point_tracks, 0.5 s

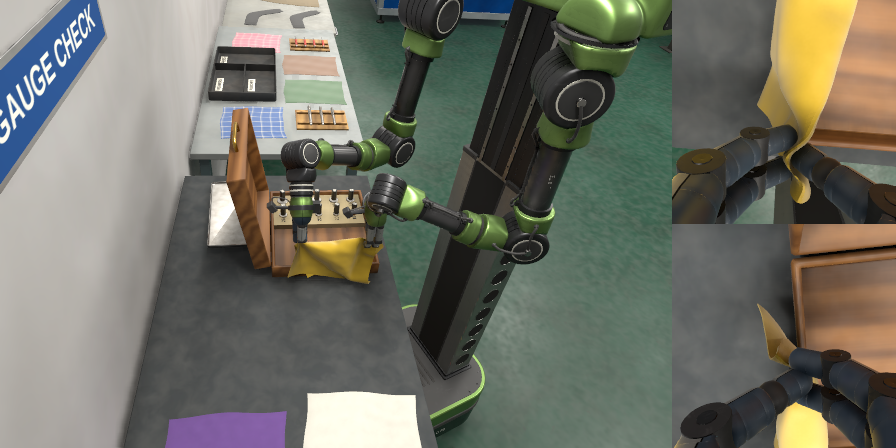R -94 46 1238, -7 75 66, -11 -66 74, 0, tips 0 9 140, 12 12 145, -12 12 145. L 92 49 1265, -7 74 67, -12 -67 73, 0, tips 0 12 145, 12 0 146, -12 0 146. Base. Camera 1015, 7 -75 -66
0: (300.4, 205.2, 1.159)
1: (299.7, 243.1, 1.231)
2: (299.3, 237.9, 1.246)
3: (0.000, 0.009, 0.140)
4: (0.012, 0.012, 0.145)
5: (-0.012, 0.012, 0.145)
10: (374.7, 207.2, 1.185)
11: (368.3, 238.6, 1.272)
12: (369.6, 243.8, 1.258)
13: (0.000, 0.012, 0.145)
14: (0.012, 0.000, 0.146)
15: (-0.012, 0.000, 0.146)
base: (0.000, 0.000, 0.000)

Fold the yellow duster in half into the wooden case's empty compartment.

0: (299.0, 203.8, 1.196)
1: (298.4, 240.7, 1.267)
2: (298.0, 235.7, 1.282)
3: (0.000, 0.018, 0.134)
4: (0.012, 0.001, 0.141)
5: (-0.012, 0.001, 0.141)
10: (373.0, 207.7, 1.220)
11: (366.8, 238.2, 1.307)
12: (368.0, 243.2, 1.293)
13: (0.000, 0.003, 0.141)
14: (0.012, 0.006, 0.143)
15: (-0.012, 0.005, 0.144)
